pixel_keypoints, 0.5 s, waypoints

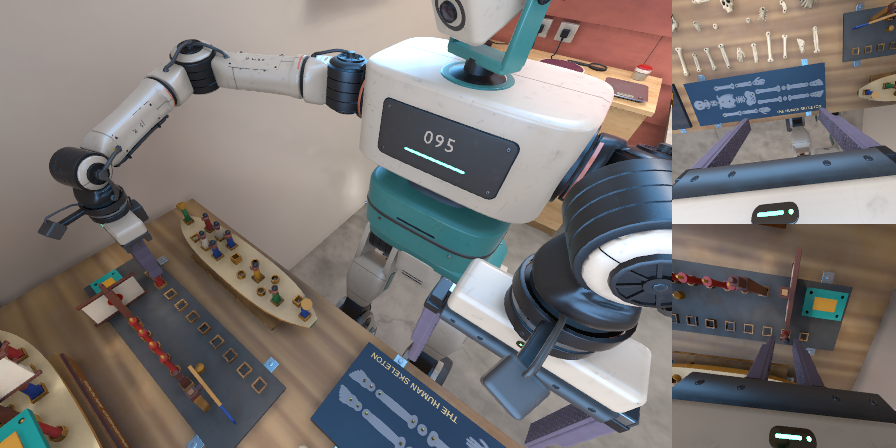R -404 92 685, -2 69 73, -77 -47 43, 33. L 153 183 353, -3 69 72, -78 -47 42, 128. Base. Camera 644, 3 -69 -72

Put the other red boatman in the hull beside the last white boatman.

R296524543326585538314567536 L682676501 B500500500
